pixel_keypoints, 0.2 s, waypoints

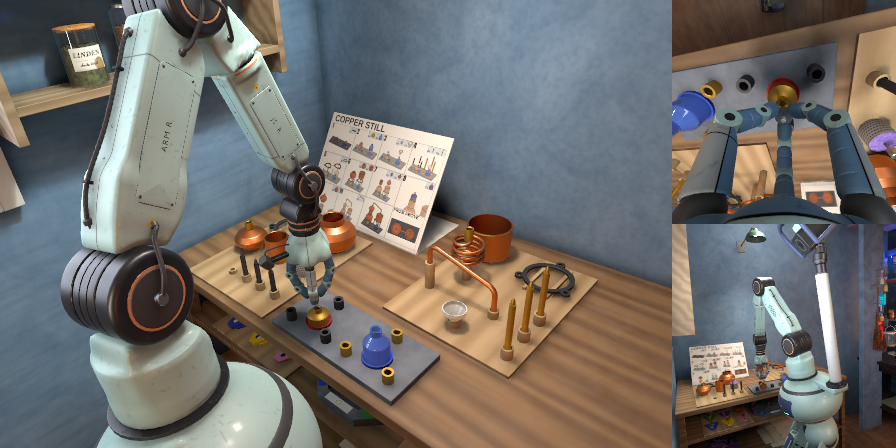R -45 141 992, 9 88 47, -10 -46 88, 14, tips 0 -15 146, 12 8 145, -13 8 146. Base. Camera 1472, -8 -87 -49

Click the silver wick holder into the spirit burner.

R472533502479613508478604495t500511495i488494494m514493492 B500500500
